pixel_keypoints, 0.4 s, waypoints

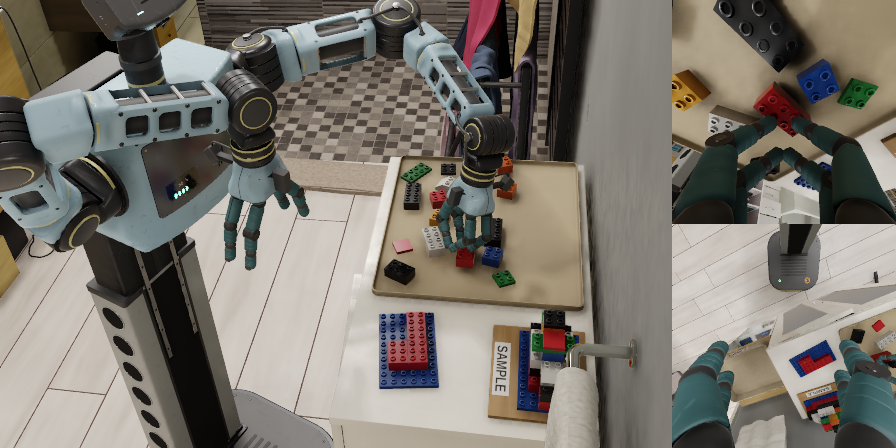R -100 9 1211, 8 76 64, 55 -57 61, 112, tips 19 -66 131, 19 66 131, -19 66 131, -19 -66 131. L 225 35 1501, -14 84 53, 52 52 -68, 14, tips 19 15 131, 19 -15 131, -19 -7 128, -19 6 128. Base. Camera 1062, -8 -76 -64

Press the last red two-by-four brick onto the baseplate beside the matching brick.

R420410500404547500457470500 L632426472621518476614510470t500495499i500507498m500497501r500503501 B500500500
